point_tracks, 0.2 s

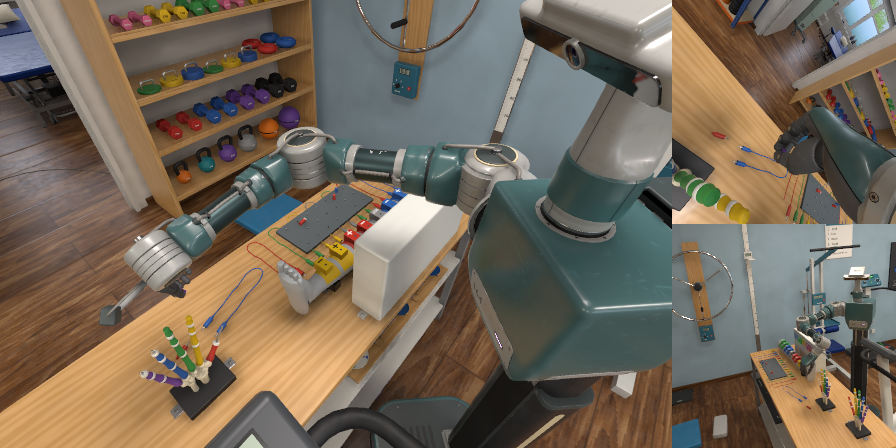R -333 142 714, 16 58 80, -82 -37 44, 0, tips 16 40 124, 21 52 125, 4 57 125, -12 49 122, -28 51 109. Base. Camera 1577, -1 -73 -68
0: (141.5, 262.4, 0.619)
1: (179.6, 292.5, 0.710)
2: (173.8, 288.2, 0.719)
3: (0.016, 0.040, 0.124)
4: (0.021, 0.052, 0.125)
5: (0.004, 0.057, 0.125)
6: (-0.012, 0.049, 0.122)
7: (-0.028, 0.051, 0.109)
base: (0.000, 0.000, 0.000)

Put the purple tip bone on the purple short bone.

0: (116.8, 283.6, 0.578)
1: (161.0, 310.4, 0.673)
2: (153.7, 306.9, 0.679)
3: (0.013, 0.047, 0.122)
4: (0.021, 0.050, 0.124)
5: (0.004, 0.050, 0.122)
